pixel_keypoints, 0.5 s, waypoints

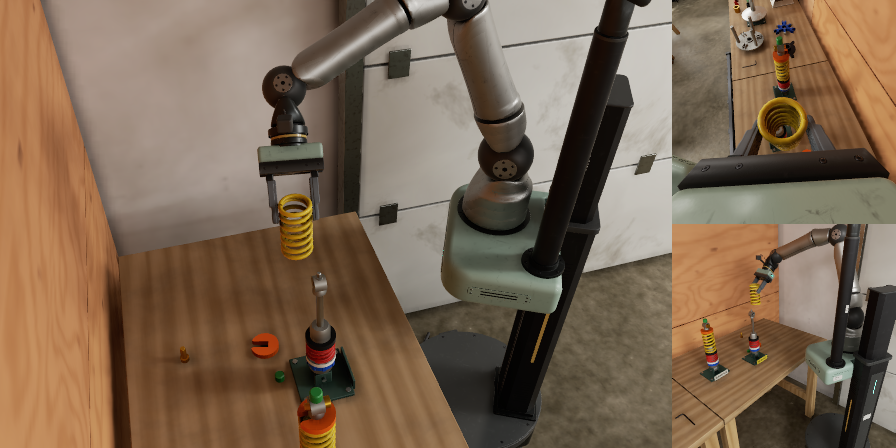R -70 -15 1154, 9 99 -4, -99 9 -10, 58. Base. Camera 1168, 0 -74 -67

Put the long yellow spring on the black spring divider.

R474406468501509467461514468 B500500500
